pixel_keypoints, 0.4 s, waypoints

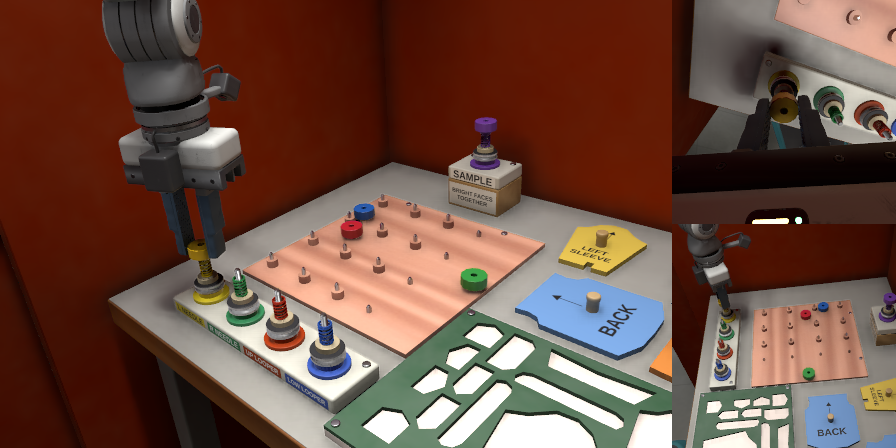R -143 20 638, 9 89 44, 93 8 -36, 26. Base. Camera 368, -9 -89 -45

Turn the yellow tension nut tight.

R342363498356519506372535490 B500500500
